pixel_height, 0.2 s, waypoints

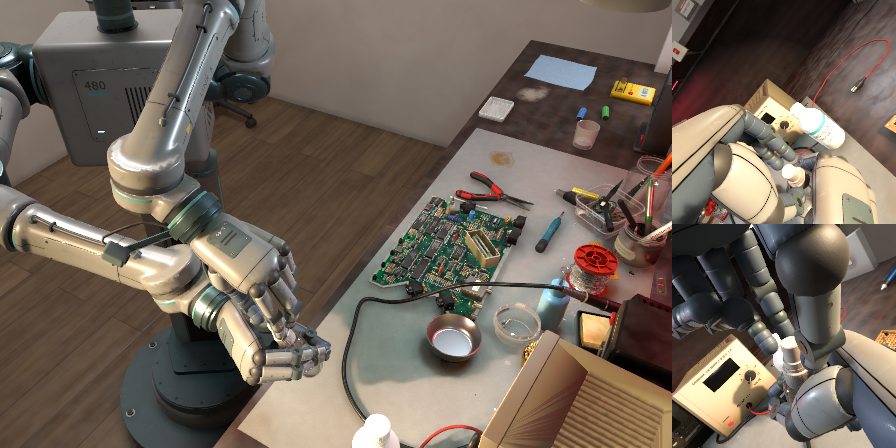R -20 582 441, 97 22 4, 4 0 -100, 0, tips 16 42 120, 23 53 120, 6 49 122, -8 29 63, -17 31 56. L -78 527 443, 29 96 -1, -78 24 58, 27, tips 15 -27 121, 24 -69 123, 6 -69 122, -8 -31 78, -18 -32 70. Camera 694, 0 65 76, 100 0 0

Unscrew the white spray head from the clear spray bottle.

R319349112t497517492i499497499m498489494r500499500l500500500 L274324158500500500503t500502501i500499500m500499501r500500501l500500501
